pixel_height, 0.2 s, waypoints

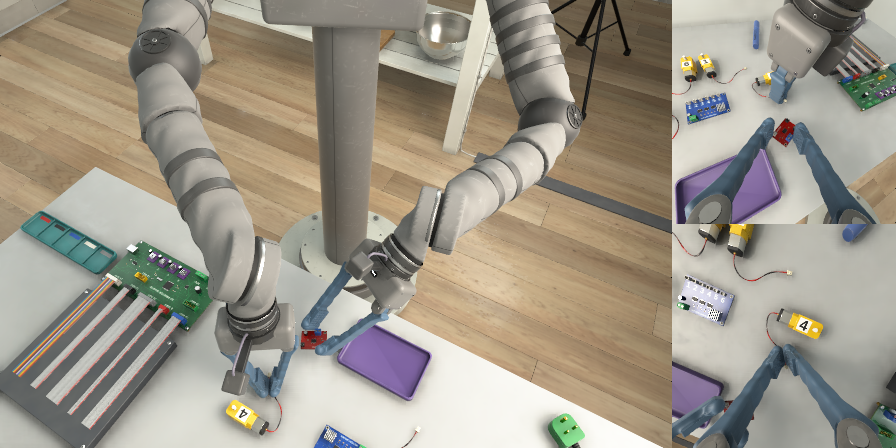R -110 709 243, 1 98 -21, -100 0 -6, 0. L -32 669 306, -65 67 -36, -48 0 88, 31. Camera 724, -1 79 61, 100 1 0

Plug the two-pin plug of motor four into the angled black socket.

R268384014 L319331055500494500490
